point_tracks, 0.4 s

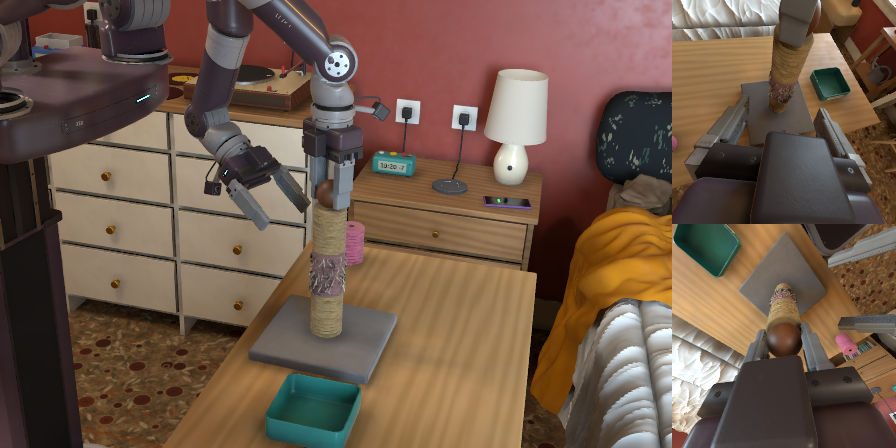R -9 -47 1302, -3 91 42, -64 -34 69, 47. L -92 -21 1381, 62 75 -22, -62 30 -73, 94. Base. Camera 776, 4 -91 -41
0: (331.5, 123.6, 1.252)
1: (342.7, 200.9, 1.279)
2: (316.6, 188.1, 1.325)
10: (240.3, 159.8, 1.408)
11: (258.9, 220.5, 1.340)
12: (303.0, 201.5, 1.423)
base: (0.000, 0.000, 0.000)

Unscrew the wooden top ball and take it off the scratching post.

0: (331.3, 123.6, 1.252)
1: (347.0, 194.2, 1.304)
2: (312.2, 194.5, 1.299)
10: (240.3, 159.8, 1.408)
11: (258.9, 220.4, 1.340)
12: (303.0, 201.5, 1.423)
